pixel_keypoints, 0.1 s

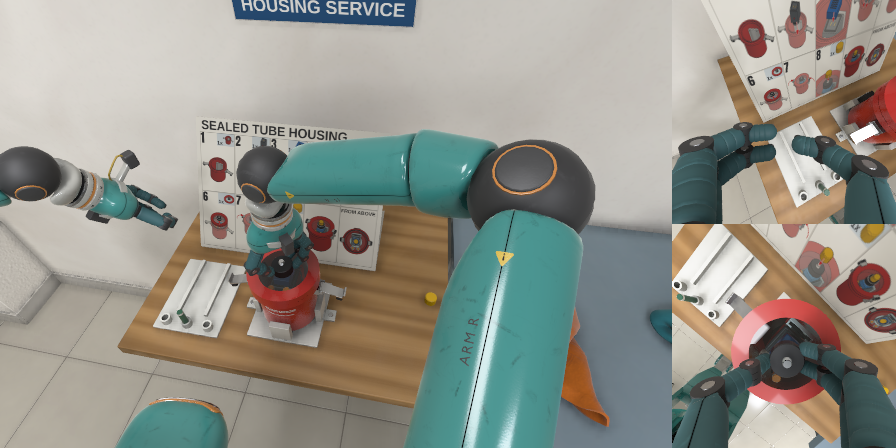R -98 72 670, -4 57 82, 82 -45 36, 28, tips 0 -21 144, 12 24 146, -12 24 146. L -322 -18 717, 38 21 90, 78 46 -44, 14, tips 0 16 130, 12 -15 131, -12 -15 131. Base. Camera 702, -3 -68 -74

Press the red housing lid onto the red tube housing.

R438503501435567505452552498t500501500i500499500m500499500 L272460502337493500324479503t500501500i500500500m500500500 B500500500
